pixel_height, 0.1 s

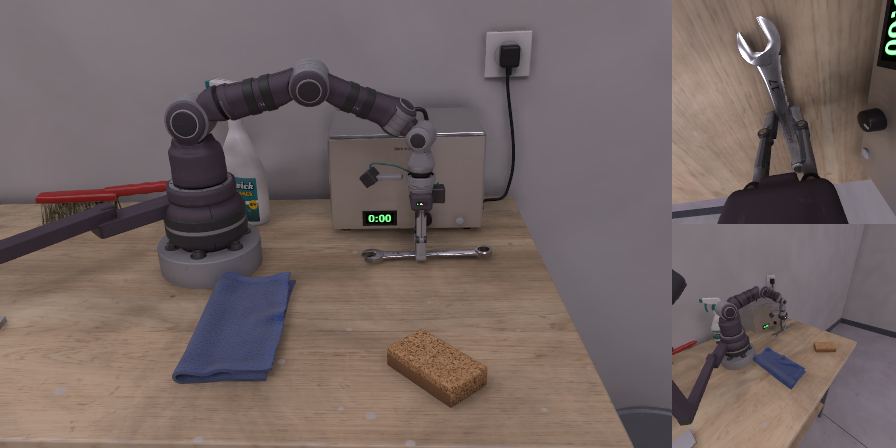R 118 475 941, 0 100 0, 4 0 100, 17. Camera 497, -2 41 91, 100 5 0

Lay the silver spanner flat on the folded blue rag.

R419232048500500500483
